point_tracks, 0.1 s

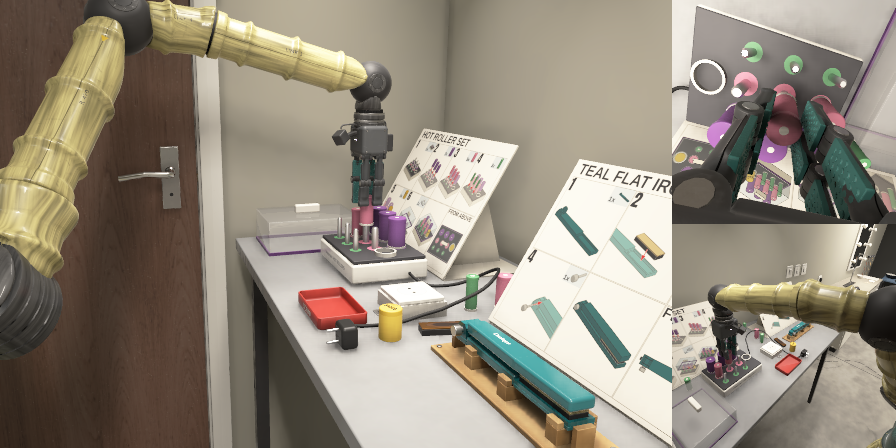R 65 -59 1277, -2 97 22, -31 -22 93, 27. Camera 1240, 1 -97 -23
0: (367.6, 137.3, 1.250)
1: (370.0, 196.7, 1.255)
2: (362.2, 192.8, 1.298)

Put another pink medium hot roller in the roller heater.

0: (367.1, 148.4, 1.255)
1: (367.2, 206.2, 1.273)
2: (363.8, 204.4, 1.292)
